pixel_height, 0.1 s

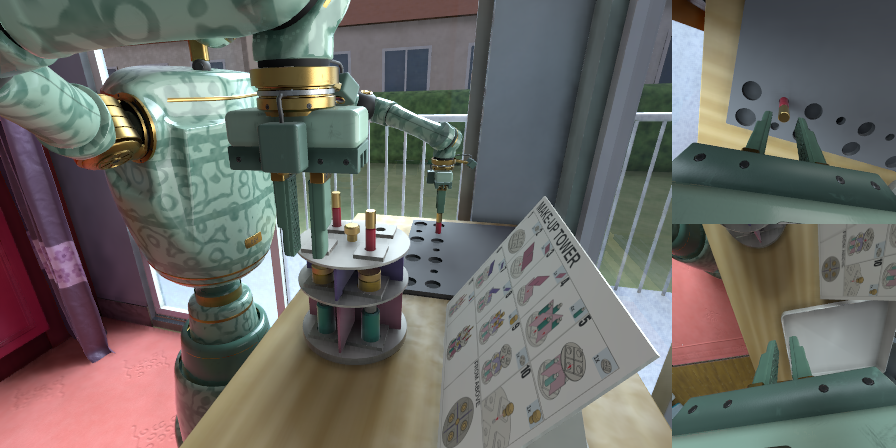R -33 139 306, -1 100 1, 97 1 -25, 17. L 310 367 1043, 0 100 0, -19 0 -98, 33. Base. Camera 469, -1 37 93, 100 4 0

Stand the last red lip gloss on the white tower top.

R305241330 L439211084 B500500500
